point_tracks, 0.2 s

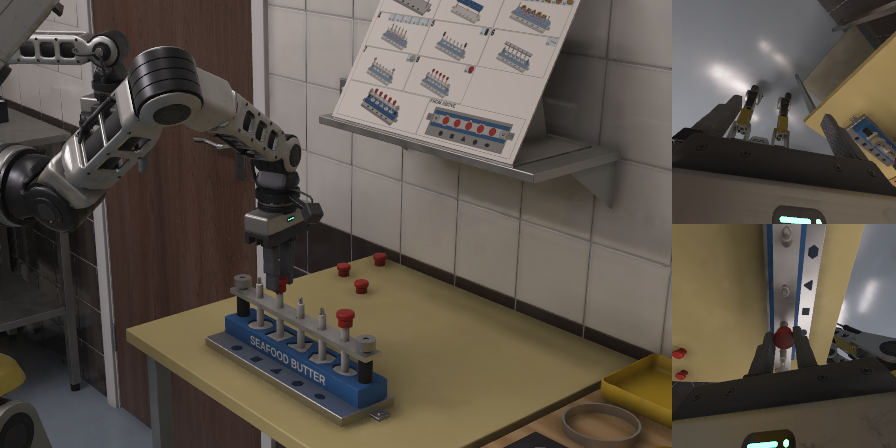R -90 88 1651, 0 95 33, -58 27 -77, 25. L -407 -116 1921, 0 95 32, 91 14 -40, 110. Base. Camera 757, 0 -95 -32
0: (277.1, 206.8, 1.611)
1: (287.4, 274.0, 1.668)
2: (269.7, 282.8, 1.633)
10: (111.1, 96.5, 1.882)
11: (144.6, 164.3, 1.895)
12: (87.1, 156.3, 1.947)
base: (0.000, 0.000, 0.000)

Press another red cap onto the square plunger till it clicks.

0: (277.1, 208.6, 1.612)
1: (282.6, 278.1, 1.659)
2: (274.6, 282.1, 1.644)
